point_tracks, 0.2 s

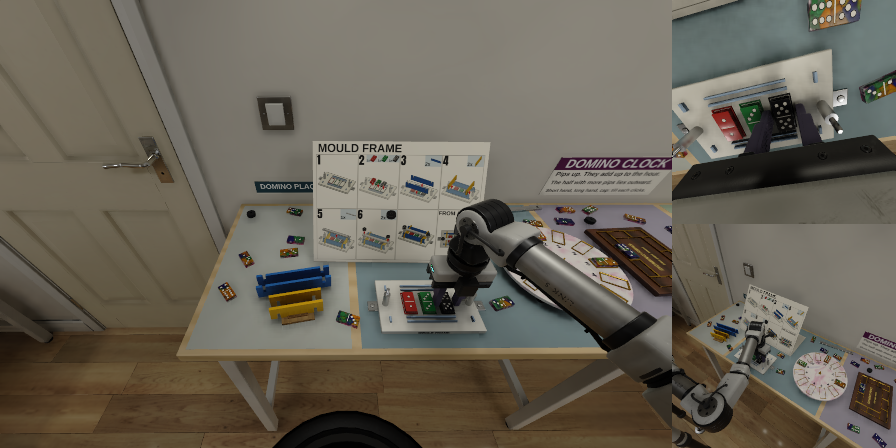R 242 165 581, 0 75 66, 100 -1 0, 33. Base. Head 6 41. Camera 1385, 0 -75 -66
0: (462.9, 262.6, 0.502)
1: (433.6, 298.6, 0.581)
2: (457.6, 298.4, 0.581)
base: (0.000, 0.000, 0.000)
head: (0.101, 0.722)

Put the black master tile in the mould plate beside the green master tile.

0: (462.7, 262.5, 0.502)
1: (432.4, 298.5, 0.582)
2: (458.7, 298.2, 0.582)
